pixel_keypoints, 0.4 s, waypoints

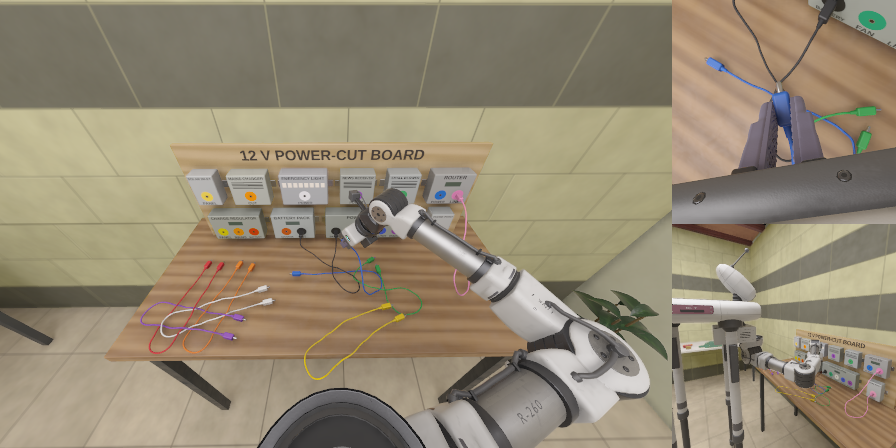R 33 53 668, -35 40 85, 74 -44 51, 13. Base. Camera 1441, 0 -76 -65

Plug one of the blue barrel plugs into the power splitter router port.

R550512577533529591539527571 B500500500
